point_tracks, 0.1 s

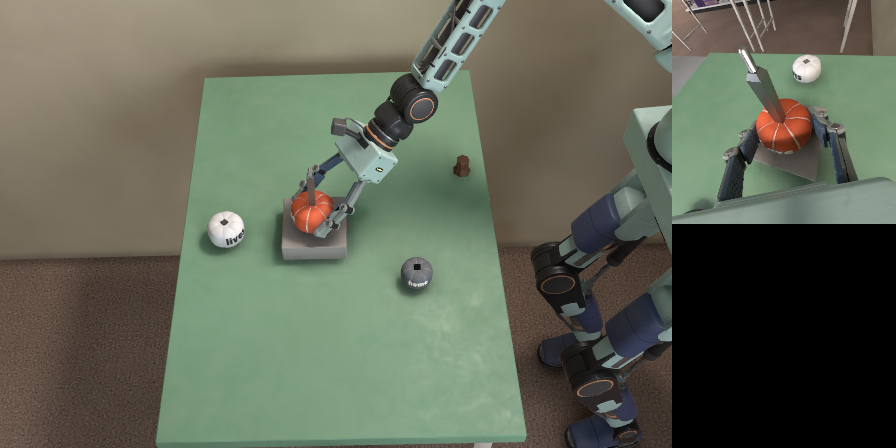R -42 -23 1471, -63 69 35, -46 -70 54, 77. Camera 2030, -3 -60 -80
0: (353.6, 163.8, 1.429)
1: (324.1, 228.9, 1.444)
2: (300.5, 192.6, 1.497)

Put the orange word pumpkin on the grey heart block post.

0: (353.6, 164.5, 1.430)
1: (322.7, 227.3, 1.449)
2: (301.9, 195.2, 1.496)
